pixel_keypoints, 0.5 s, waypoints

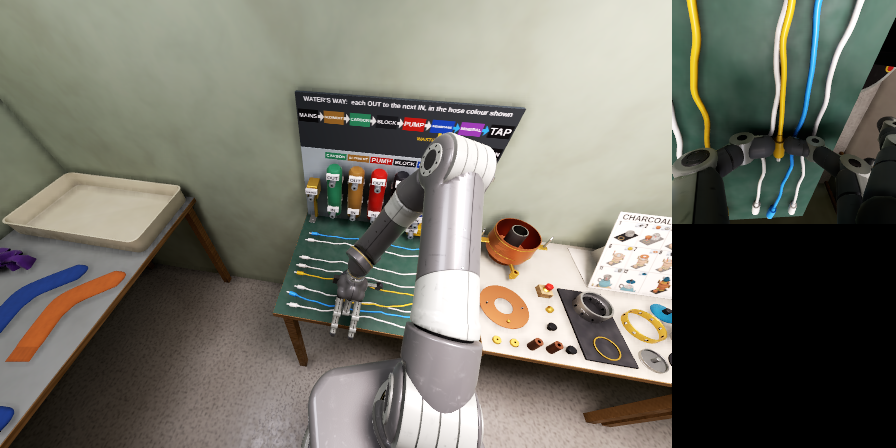R 30 290 985, -18 71 68, -10 68 -73, 9, tips 0 -23 154, 30 119 161, 0 9 157, -30 119 162. Base. Head -8 48. Camera 1711, 0 -67 -74

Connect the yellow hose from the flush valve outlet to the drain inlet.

R514589490507614485507621493t500521492i500484511m500471480r500490507 B500500500
